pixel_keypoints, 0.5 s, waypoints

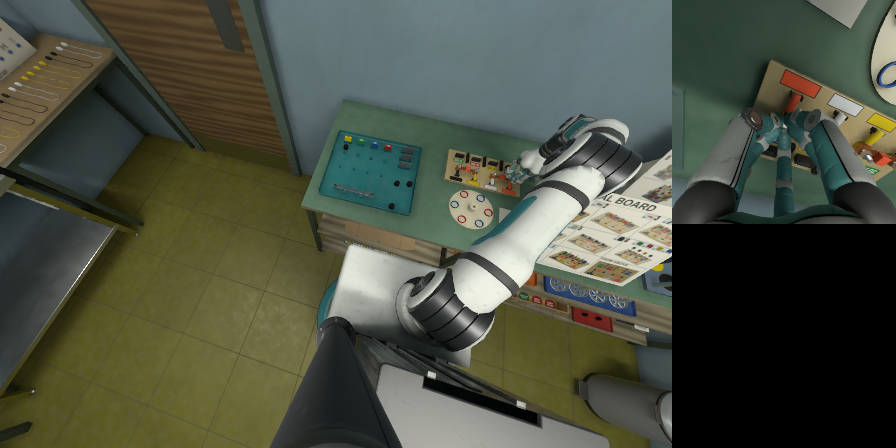R 715 -187 898, 0 36 93, -69 -68 26, 9, tips 0 -13 146, 12 -4 146, 7 10 146, -7 10 146, -12 -3 146. Base. Camera 818, 0 -36 -93

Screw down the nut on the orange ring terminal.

R701401500676431501676427499t500502499i498501499m499498499r501498499l503500498 B500500500
